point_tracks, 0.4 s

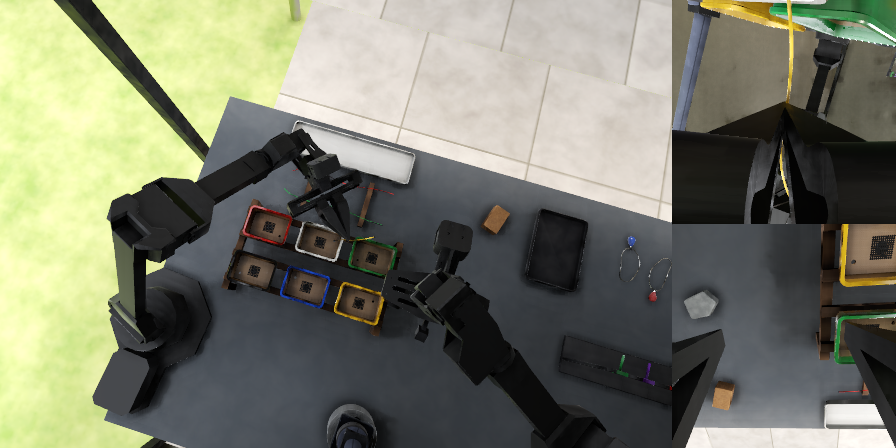R 147 128 665, 6 19 98, -95 -28 11, 66. L 20 22 749, 47 88 -8, 87 -44 24, 0. Camera 1697, 1 -20 -98
0: (436.0, 299.3, 0.547)
1: (447.5, 306.9, 0.660)
2: (397.6, 291.4, 0.670)
10: (316.3, 179.6, 0.759)
11: (350.2, 232.2, 0.751)
12: (341.2, 236.9, 0.746)

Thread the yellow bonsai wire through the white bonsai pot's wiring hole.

0: (436.1, 299.4, 0.547)
1: (447.5, 306.9, 0.660)
2: (397.6, 291.4, 0.669)
10: (311.9, 183.0, 0.772)
11: (345.2, 234.7, 0.770)
12: (336.3, 239.4, 0.766)
